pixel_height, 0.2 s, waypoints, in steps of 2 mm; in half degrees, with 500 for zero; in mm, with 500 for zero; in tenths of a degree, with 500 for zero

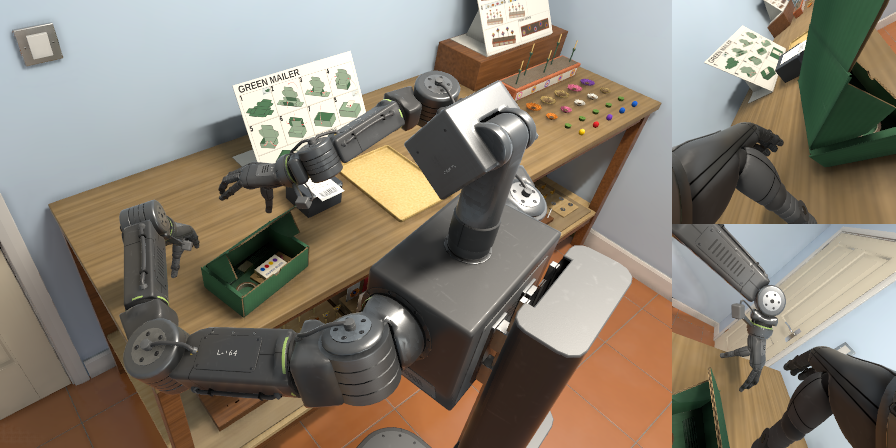R -151 714 843, -34 92 18, -94 -35 2, 81, tips 12 -11 103, 18 88 105, 3 90 105, -10 90 102, -24 88 86. L -290 858 813, -2 100 -6, -24 -6 -97, 81, tips 13 11 103, 17 -89 104, 3 -89 105, -10 -90 103, -23 -85 87. Base. Camera 1770, 4 67 74, 100 -5 0

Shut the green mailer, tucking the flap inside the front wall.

R245201528500500500500t500500500i500501499m500499501r500500500l500500500 L186255456498512500500t500500501i500500500m500500500l499498499 B500500500
